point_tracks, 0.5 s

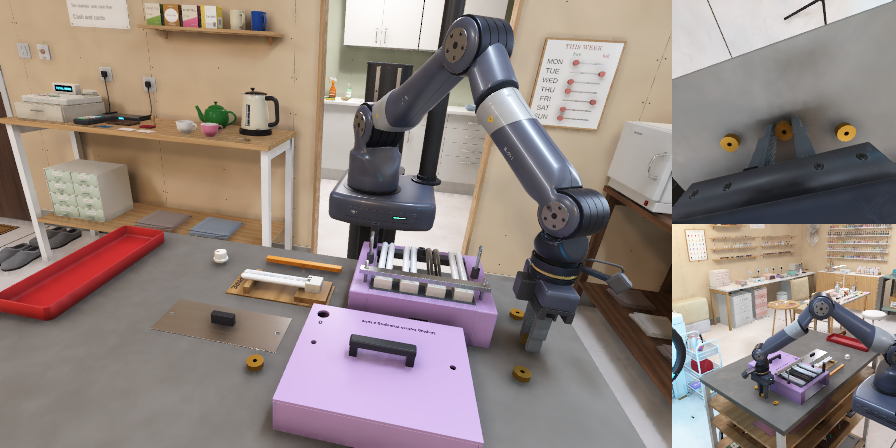R 325 190 630, -7 92 39, -19 37 -91, 25. Base. Camera 1290, 6 -92 -39
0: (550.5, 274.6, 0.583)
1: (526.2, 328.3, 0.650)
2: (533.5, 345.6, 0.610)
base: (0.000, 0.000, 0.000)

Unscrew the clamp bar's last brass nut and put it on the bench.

0: (549.5, 276.8, 0.585)
1: (525.8, 331.2, 0.650)
2: (532.2, 346.4, 0.614)
